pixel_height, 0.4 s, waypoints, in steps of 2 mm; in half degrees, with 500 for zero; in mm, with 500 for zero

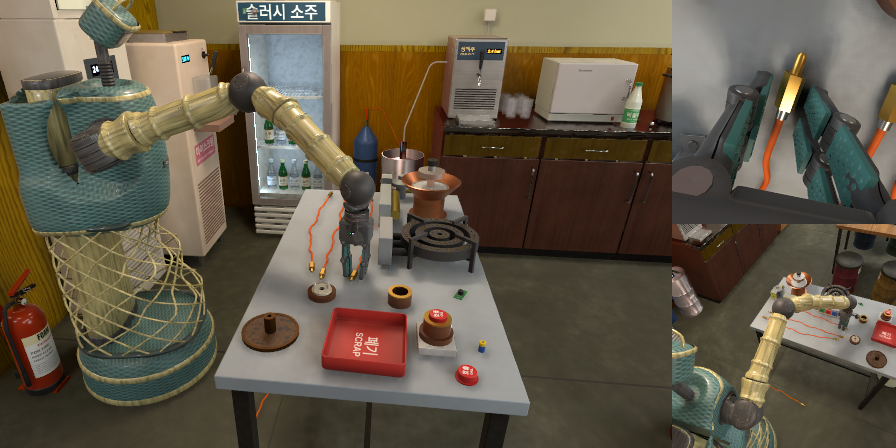R 53 629 1056, 0 100 1, -96 -1 30, 30. Camera 1448, 0 43 90, 100 0 0

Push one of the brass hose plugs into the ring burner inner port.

R355267410500500500470
